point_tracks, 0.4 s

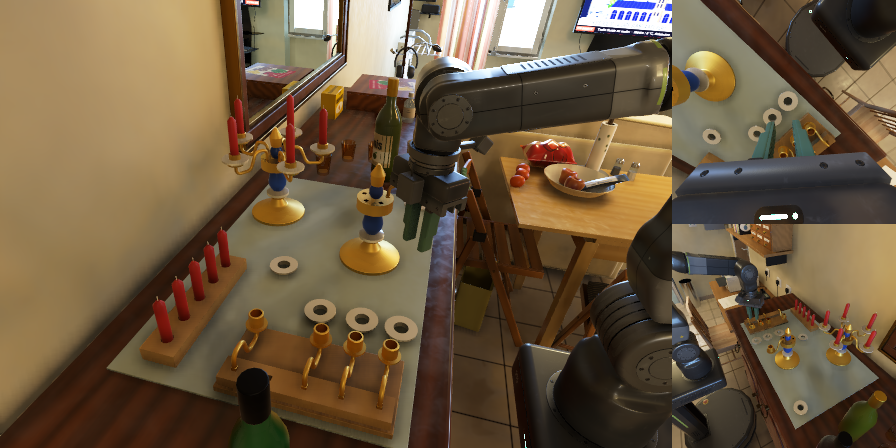R 126 21 652, -5 84 54, 54 48 -70, 24. Base. Camera 563, 4 -84 -54
0: (429.9, 166.0, 0.588)
1: (407.1, 229.9, 0.668)
2: (426.1, 244.0, 0.637)
base: (0.000, 0.000, 0.000)

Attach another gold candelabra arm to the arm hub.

0: (413.7, 234.1, 0.541)
1: (387.2, 298.1, 0.613)
2: (414.5, 311.1, 0.593)
